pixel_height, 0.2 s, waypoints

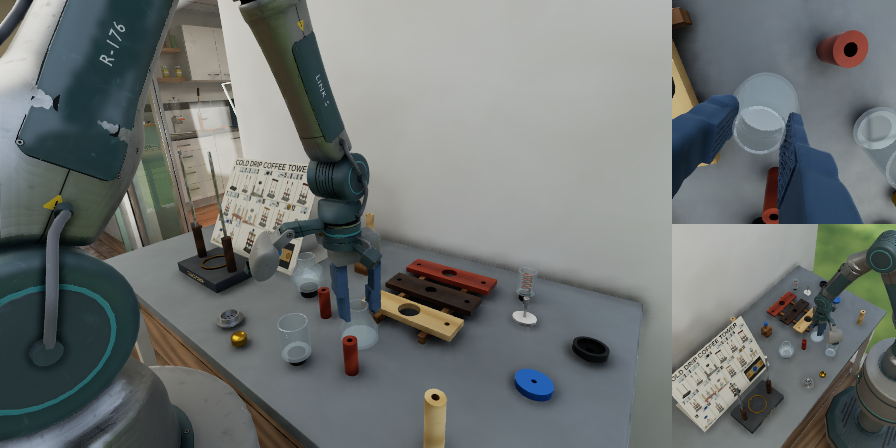R -5 359 527, 0 100 -1, -94 0 -33, 39. Base. Camera 423, -3 34 94, 100 7 0

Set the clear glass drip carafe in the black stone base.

R346306072500500500494 B500501500
